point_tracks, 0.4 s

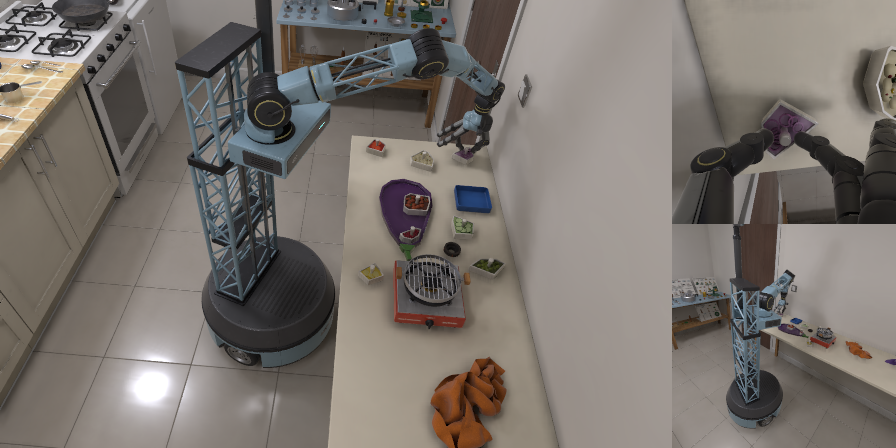R 552 -321 2019, -10 69 72, -97 -22 7, 27, tips 0 -26 176, 30 119 162, 0 24 178, -30 125 157. Base. Camera 1278, 5 -69 -72
0: (476.0, 122.2, 1.932)
1: (472.6, 147.4, 2.017)
2: (461.5, 145.1, 2.021)
3: (0.000, -0.026, 0.176)
4: (0.030, 0.119, 0.162)
5: (0.000, 0.024, 0.178)
6: (-0.030, 0.125, 0.157)
base: (0.000, 0.000, 0.000)

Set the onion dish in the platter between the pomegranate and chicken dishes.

0: (475.7, 122.7, 1.933)
1: (470.8, 147.3, 2.019)
2: (462.8, 145.6, 2.021)
3: (0.000, -0.018, 0.176)
4: (0.030, 0.124, 0.156)
5: (0.000, 0.015, 0.178)
6: (-0.030, 0.124, 0.157)
